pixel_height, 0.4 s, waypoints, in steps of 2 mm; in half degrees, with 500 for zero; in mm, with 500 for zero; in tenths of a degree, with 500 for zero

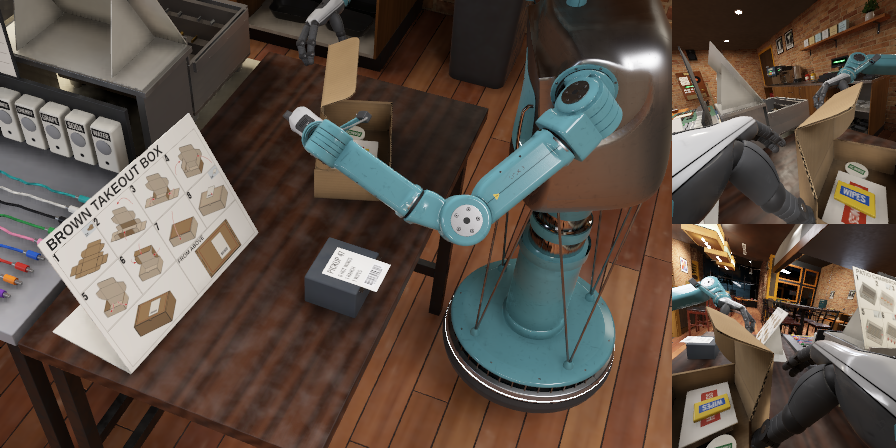R 2 1105 1653, 16 79 -59, -82 -23 -53, 89, tips 15 -6 124, 21 99 126, 4 98 126. L -17 1104 1370, 23 80 56, 74 22 -63, 89, tips 13 6 124, 21 -98 126, 4 -98 125. Base. Camera 2078, 1 71 71, 100 -2 0

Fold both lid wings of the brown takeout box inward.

R329066487499501500501t504503501i500502500m500503500 L321121488501499500499t506497502i500499500m500498500 B500500500
